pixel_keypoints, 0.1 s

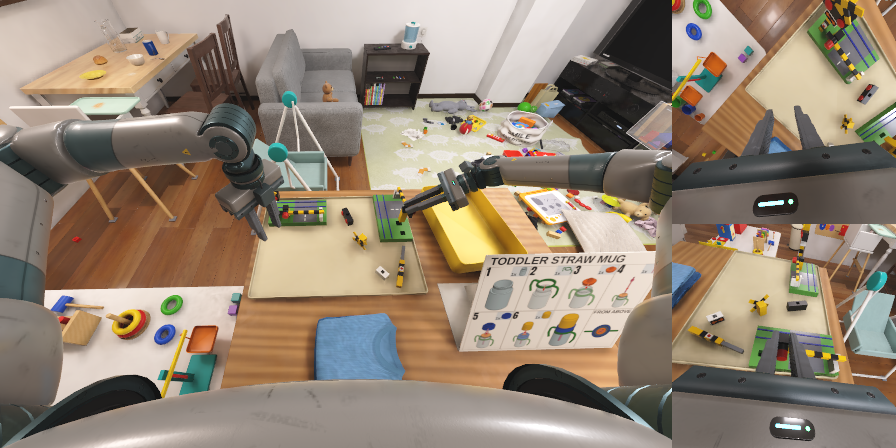R 249 -58 764, -80 36 49, -1 -81 58, 19. L -168 12 563, 0 60 80, 56 -66 49, 39. Camera 696, 0 -60 -80

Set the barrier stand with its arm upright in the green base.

R606455513571480519570473505 L419456500
